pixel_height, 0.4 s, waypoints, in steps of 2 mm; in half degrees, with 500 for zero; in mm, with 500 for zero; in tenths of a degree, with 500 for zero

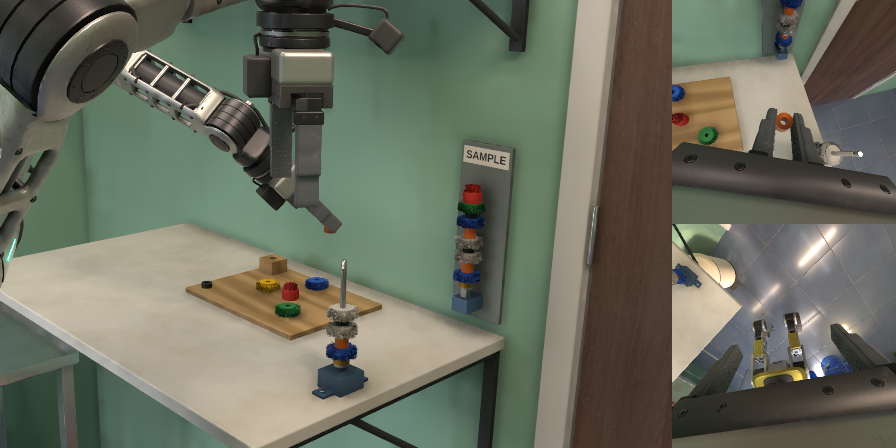R -36 176 781, 0 100 0, 24 0 -97, 110. L -1 342 1239, 67 71 23, 32 0 -95, 19. Base. Camera 1402, 1 27 96, 100 -3 0

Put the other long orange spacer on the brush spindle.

R292177613 L342239531500510500481 B500500500
